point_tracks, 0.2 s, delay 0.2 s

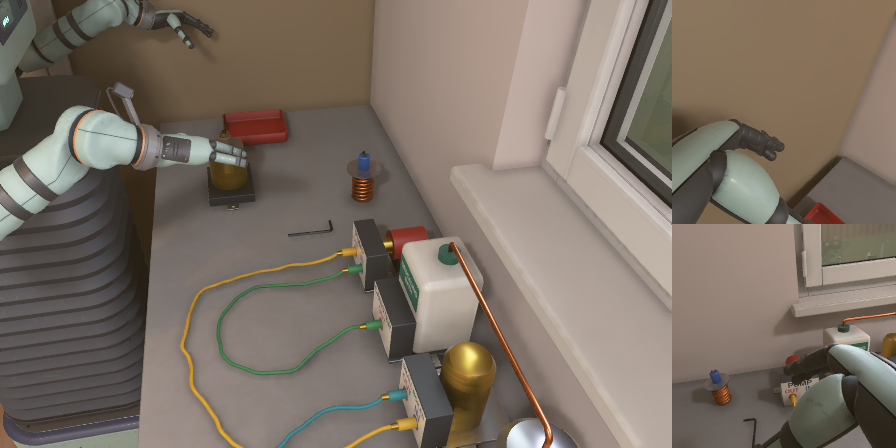R -197 -114 910, 21 0 98, 97 15 -21, 81, tips 13 -10 103, 18 89 104, 3 90 105. L -327 -446 1349, 78 60 19, -26 59 -76, 81, tips 13 10 103, 18 -89 104, 3 -89 105. Base. Camera 751, 1 -78 -63
0: (177.5, 142.0, 0.793)
1: (184.9, 148.9, 0.920)
2: (242.2, 156.7, 0.900)
3: (0.013, -0.010, 0.103)
4: (0.018, 0.089, 0.104)
5: (0.003, 0.090, 0.105)
10: (156.7, 3.4, 1.326)
11: (189.0, 44.1, 1.310)
12: (207.9, 30.1, 1.387)
13: (0.013, 0.010, 0.103)
14: (0.018, -0.089, 0.104)
15: (0.003, -0.089, 0.105)
base: (0.000, 0.000, 0.000)

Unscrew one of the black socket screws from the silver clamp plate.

0: (177.4, 144.6, 0.789)
1: (184.8, 150.8, 0.917)
2: (242.3, 158.8, 0.897)
10: (156.2, 3.2, 1.321)
11: (188.8, 44.2, 1.306)
12: (207.7, 29.8, 1.382)
base: (-0.015, -0.072, 0.000)
